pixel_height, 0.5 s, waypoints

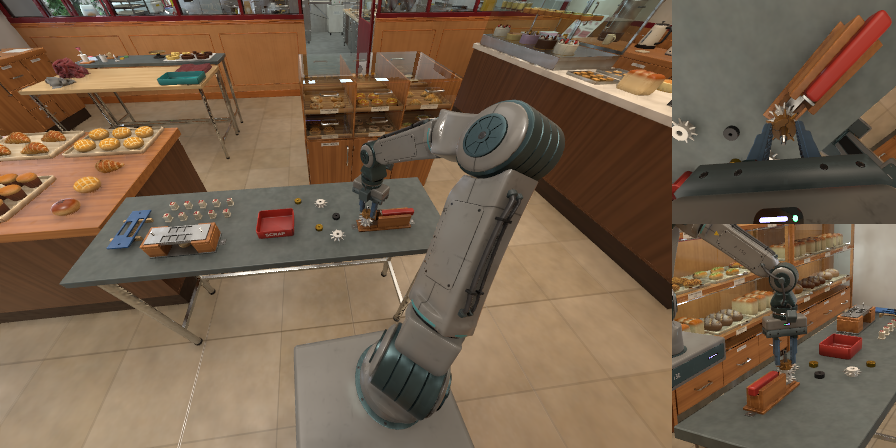R 112 556 568, 0 100 0, 78 0 -62, 33. Base. Camera 636, 0 74 67, 100 0 0

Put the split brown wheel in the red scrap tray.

R367204107500500499467 B500500500
